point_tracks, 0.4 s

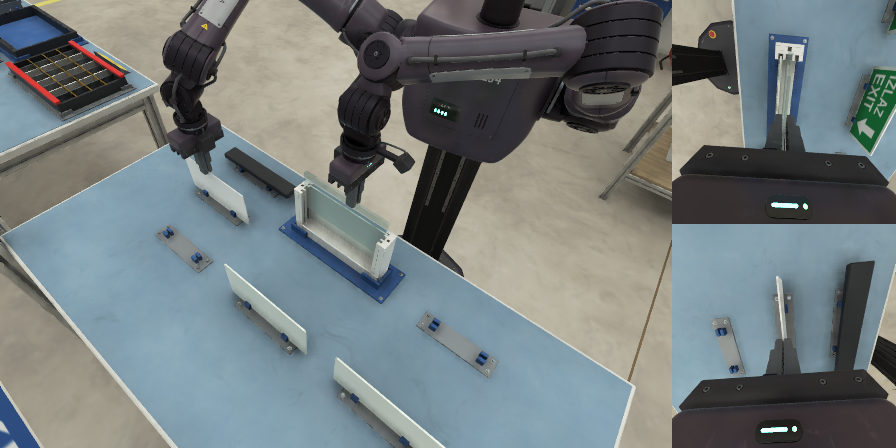R -315 -136 921, -4 63 77, 64 -58 51, 1. L 35 -50 764, -5 63 78, -64 58 -50, 5. Base. Camera 762, 4 -63 -77
0: (192.5, 125.4, 0.829)
1: (201.1, 168.9, 0.916)
2: (208.1, 164.5, 0.927)
10: (358.1, 151.8, 0.670)
11: (348.6, 201.5, 0.757)
12: (356.3, 194.6, 0.770)
base: (0.000, 0.000, 0.000)

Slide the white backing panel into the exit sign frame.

0: (192.7, 125.9, 0.830)
1: (201.5, 169.2, 0.917)
2: (208.2, 165.0, 0.928)
10: (356.4, 168.1, 0.701)
11: (348.0, 213.2, 0.789)
12: (354.0, 207.8, 0.799)
